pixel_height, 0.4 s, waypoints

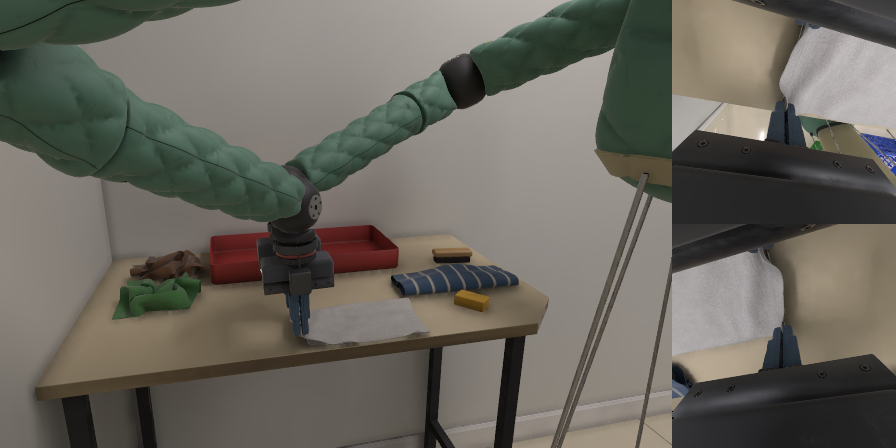R -81 379 802, 4 100 0, -98 4 -22, 2. L -60 380 702, 3 100 1, 98 -3 21, 2. Base. Camera 417, 0 28 96, 100 0 0

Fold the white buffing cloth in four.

R305285063499500506498 L314310062499500505498 B500500500
